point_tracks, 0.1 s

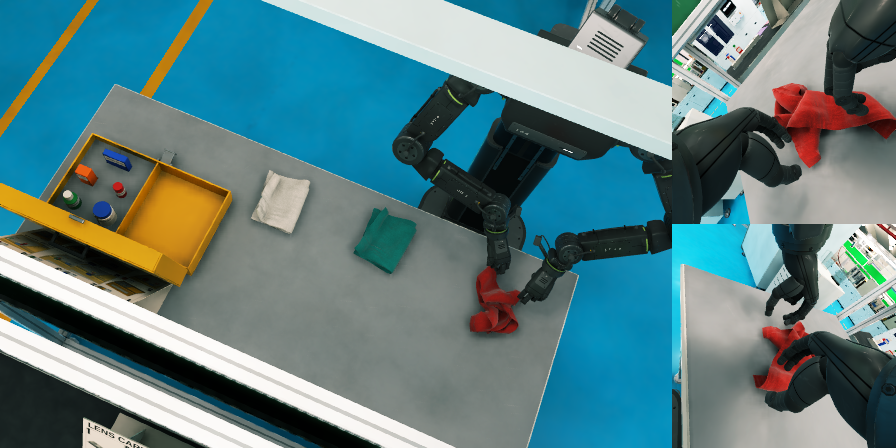R 471 107 1960, -6 37 93, 30 89 -34, 38, tips 12 14 104, 20 64 105, 5 65 105, -8 34 56, -18 33 50. L 554 196 1936, -6 37 93, 58 -74 33, 32, tips 13 -17 104, 20 -61 105, 5 -61 105, -8 -34 55, -18 -33 50. Base. Camera 1894, 6 -37 -93
0: (507.2, 245.5, 1.848)
1: (491.2, 250.4, 1.969)
2: (498.7, 268.3, 1.950)
3: (0.012, 0.014, 0.104)
4: (0.020, 0.064, 0.105)
5: (0.005, 0.065, 0.105)
6: (-0.008, 0.034, 0.056)
7: (-0.018, 0.033, 0.050)
10: (539.6, 278.3, 1.824)
11: (529.7, 283.3, 1.944)
12: (521.0, 297.1, 1.927)
13: (0.013, -0.017, 0.104)
14: (0.020, -0.061, 0.105)
15: (0.005, -0.061, 0.105)
16: (-0.008, -0.034, 0.055)
17: (-0.018, -0.033, 0.050)
base: (0.000, 0.000, 0.000)

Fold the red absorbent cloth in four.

0: (505.4, 251.0, 1.878)
1: (489.5, 255.4, 1.999)
2: (497.2, 273.0, 1.980)
3: (0.013, 0.014, 0.104)
7: (-0.017, 0.033, 0.049)
10: (534.2, 281.5, 1.851)
11: (524.7, 286.3, 1.971)
12: (516.2, 299.8, 1.954)
13: (0.012, -0.017, 0.104)
14: (0.020, -0.062, 0.106)
15: (0.005, -0.062, 0.105)
16: (-0.008, -0.034, 0.056)
